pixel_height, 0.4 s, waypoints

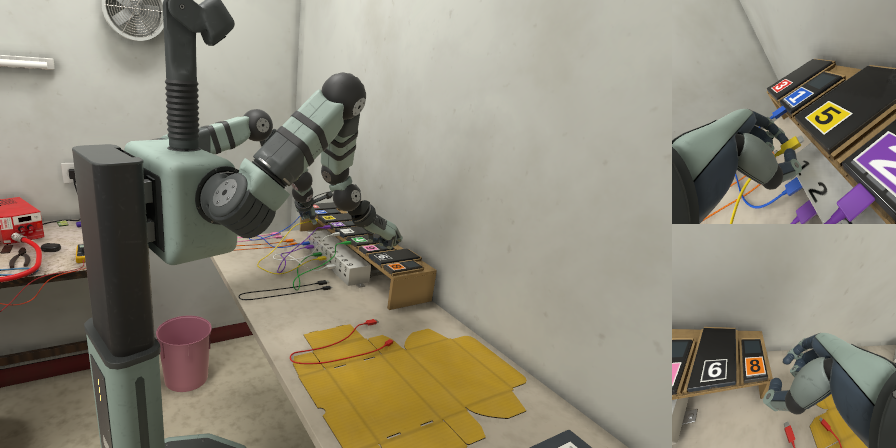R 165 446 1121, 11 87 48, 97 1 -23, 14, tips 14 21 91, 14 59 92, 6 36 62, -8 33 55. L -43 544 1531, 36 91 20, 39 5 -92, 3, tips 15 -27 90, 16 -48 92, 5 -38 53, -8 -36 47. Base. Camera 647, 3 33 94, 100 -8 0

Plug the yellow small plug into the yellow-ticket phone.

R383243201500500500499t500500500i500500500m500500499r500500500 L313221105497491508497t500496499i501504498m500500500r500500500 B500500500
